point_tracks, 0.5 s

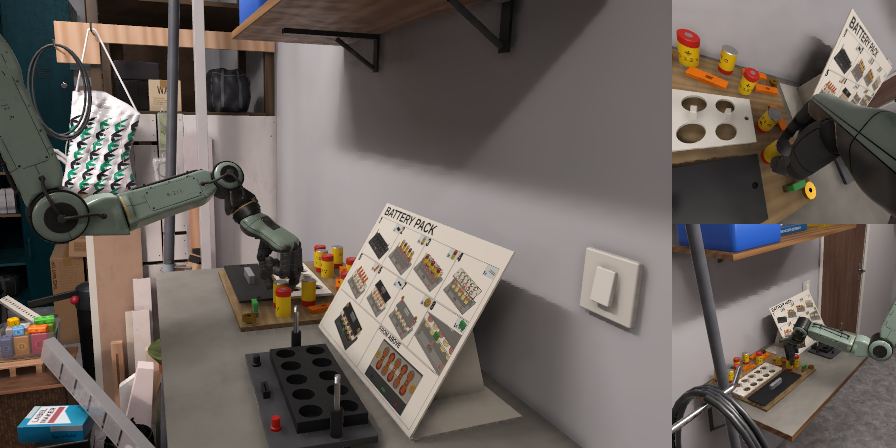R -127 134 1219, -1 98 20, 94 8 -34, 16, tips 20 32 149, 20 81 150, 8 52 90, -14 48 80. Base. Camera 453, 2 -98 -20
0: (278.7, 230.5, 1.195)
1: (271.9, 281.3, 1.226)
2: (286.3, 283.2, 1.213)
3: (0.020, 0.032, 0.149)
4: (0.020, 0.081, 0.150)
5: (0.008, 0.052, 0.090)
6: (-0.014, 0.048, 0.080)
base: (0.000, 0.000, 0.000)

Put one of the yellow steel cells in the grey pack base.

0: (278.7, 221.5, 1.191)
1: (275.1, 273.0, 1.219)
2: (283.1, 274.0, 1.212)
3: (0.022, 0.052, 0.143)
4: (0.023, 0.060, 0.144)
5: (0.008, 0.052, 0.084)
6: (-0.014, 0.049, 0.074)
